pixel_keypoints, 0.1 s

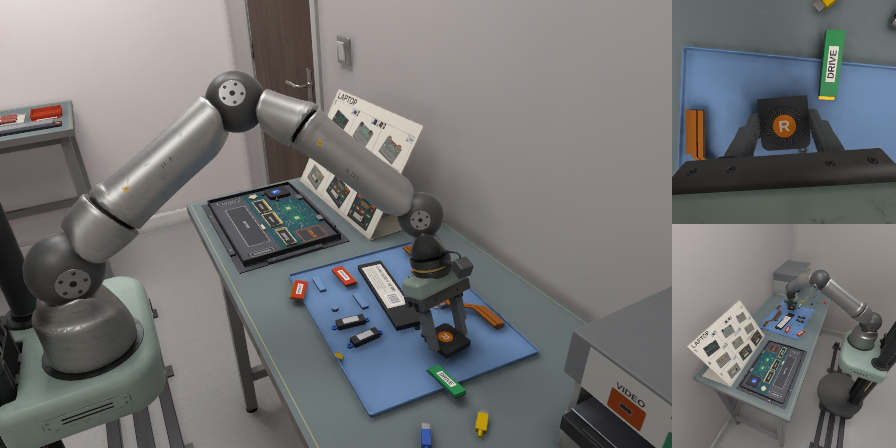R 196 198 891, 24 95 19, -84 31 -46, 57. Base. Camera 648, -5 -87 -49

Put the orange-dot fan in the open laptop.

R585542504614624503586647505 B500500500
